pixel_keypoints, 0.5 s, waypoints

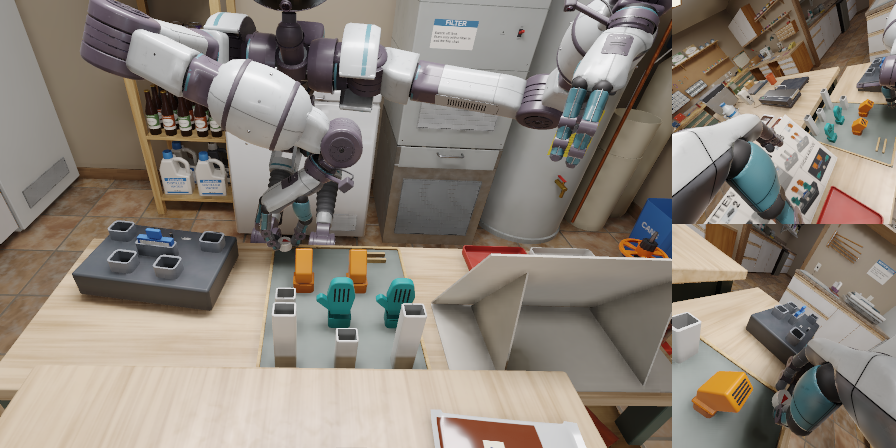R -112 34 878, -5 80 59, -99 2 -11, 21, tips 21 37 153, 33 78 154, 9 79 154. L 390 -145 664, -5 81 59, 52 -48 71, 119, tips 22 14 152, 30 -130 154, 6 -130 154. Base. Camera 608, 5 -81 -59

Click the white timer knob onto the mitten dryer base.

R387399477400473479388474479t504532488i498484494m499483493 L761257500734350500725391500 B500500500
